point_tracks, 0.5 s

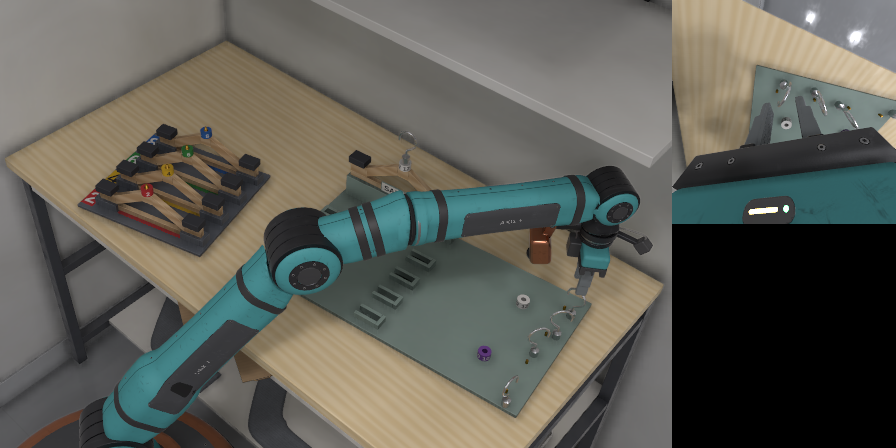R 475 111 1718, -3 72 70, -15 69 -71, 32. Camera 1376, 3 -72 -69
0: (594.7, 236.4, 1.635)
1: (579.7, 270.5, 1.737)
2: (581.1, 290.3, 1.700)

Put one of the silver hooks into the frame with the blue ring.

0: (591.8, 247.0, 1.654)
1: (580.9, 281.1, 1.755)
2: (574.4, 299.0, 1.721)
